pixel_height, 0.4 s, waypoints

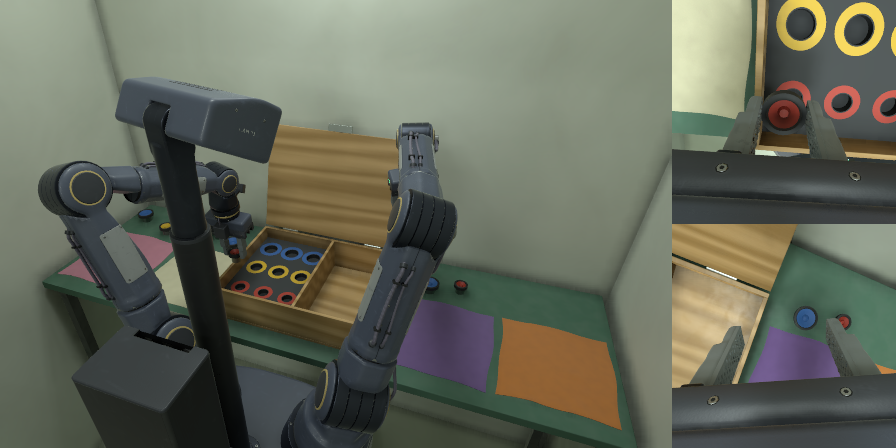R 192 562 968, 10 94 34, 98 -14 10, 72. L -264 682 933, 3 100 9, 94 0 -33, 37. Base. Camera 846, 0 54 84, 100 0 0

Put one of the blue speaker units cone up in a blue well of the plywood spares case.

R427233203478484502500 L259266144500501499494 B500500500
